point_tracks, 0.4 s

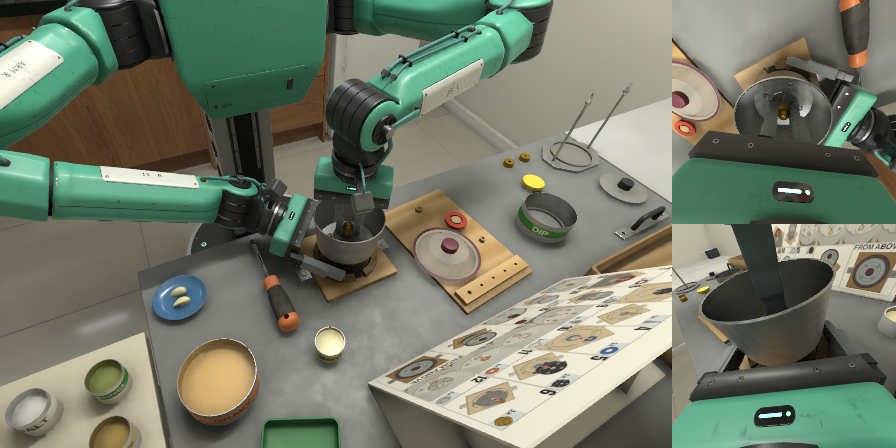R 16 40 658, 92 37 8, -23 71 -66, 110. L 20 5 619, -6 68 73, -99 -14 5, 17. Base. Camera 550, 6 -67 -74
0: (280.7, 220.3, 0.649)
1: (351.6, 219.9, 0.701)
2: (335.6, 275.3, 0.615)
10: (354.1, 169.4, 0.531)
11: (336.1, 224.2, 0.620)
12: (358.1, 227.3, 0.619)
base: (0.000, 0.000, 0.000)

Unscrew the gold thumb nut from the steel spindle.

0: (280.7, 220.3, 0.649)
1: (351.7, 219.8, 0.701)
2: (335.7, 275.2, 0.616)
10: (353.6, 170.7, 0.534)
11: (331.7, 223.9, 0.624)
12: (362.5, 228.8, 0.621)
